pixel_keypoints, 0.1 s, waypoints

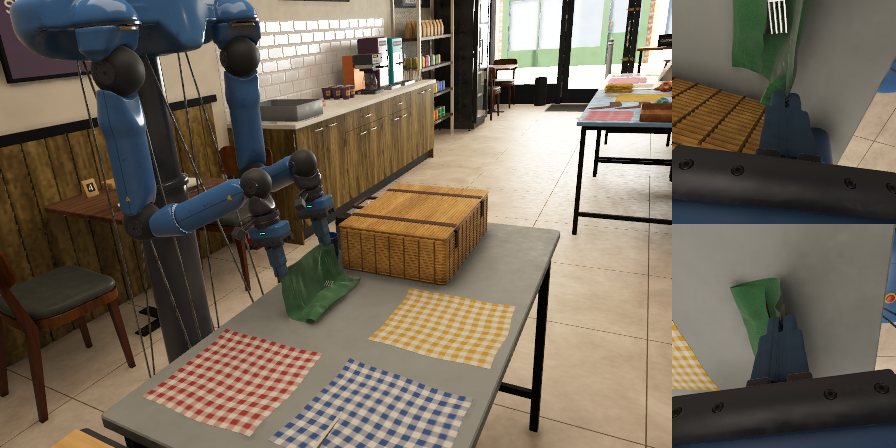R -136 116 1271, 24 94 24, -83 7 55, 2. L -32 45 1442, 25 94 24, -83 9 55, 2. Base. Camera 1451, -7 -94 -34

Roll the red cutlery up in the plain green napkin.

R440497484456566485452567482 L485459486495520483499520486 B500500500
